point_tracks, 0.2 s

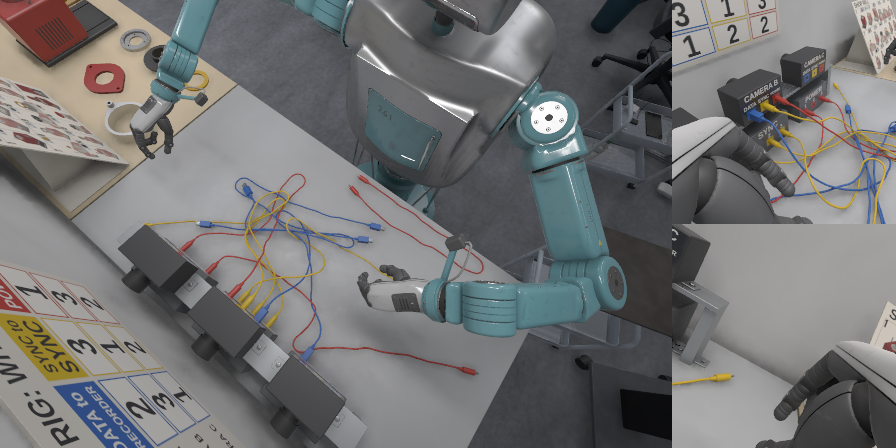R -450 -184 810, -13 66 74, -72 45 -53, 12, tips 15 28 124, 15 66 125, 6 43 74. L 75 95 612, -17 -21 96, 93 -35 8, 12, tips 15 -27 125, 16 -66 126, 6 -44 74. Base. Camera 809, 4 -37 -93
0: (143.3, 106.7, 0.722)
1: (164.3, 148.7, 0.819)
2: (151.8, 152.8, 0.802)
3: (0.015, 0.028, 0.124)
4: (0.015, 0.066, 0.125)
5: (0.006, 0.043, 0.074)
10: (395.8, 300.5, 0.497)
11: (381.6, 269.4, 0.613)
12: (366.1, 275.4, 0.611)
13: (0.015, -0.027, 0.125)
14: (0.016, -0.066, 0.126)
15: (0.006, -0.044, 0.074)
base: (0.000, 0.000, 0.000)

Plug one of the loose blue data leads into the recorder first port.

0: (144.6, 107.5, 0.720)
1: (167.7, 145.8, 0.824)
2: (156.4, 151.6, 0.808)
10: (374.2, 292.4, 0.521)
11: (359.2, 253.3, 0.628)
12: (345.0, 261.3, 0.627)
14: (0.015, -0.066, 0.126)
